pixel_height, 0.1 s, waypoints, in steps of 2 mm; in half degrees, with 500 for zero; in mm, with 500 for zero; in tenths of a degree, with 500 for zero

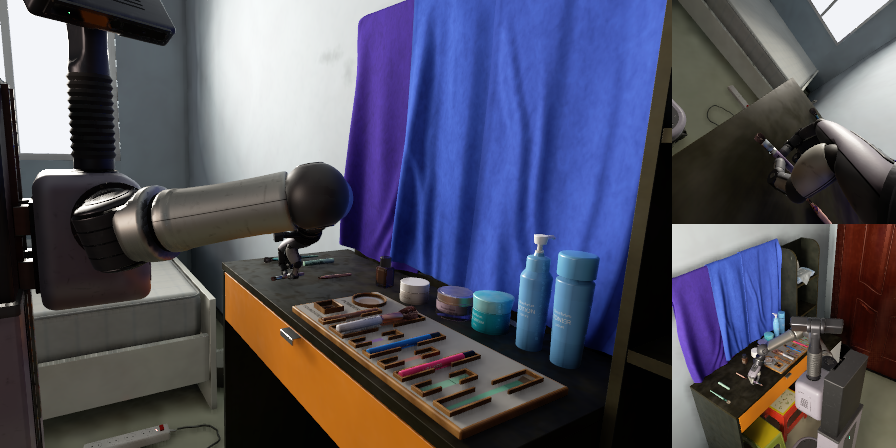R -94 299 961, 0 100 0, -52 0 85, 0, tips 15 30 90, 16 47 91, 5 36 57, -8 34 52. Base. Camera 1061, 1 18 98, 100 -3 0

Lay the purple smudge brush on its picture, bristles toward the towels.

R292266397500523500500t501502499i501498499m500500498r500500498 B500500500
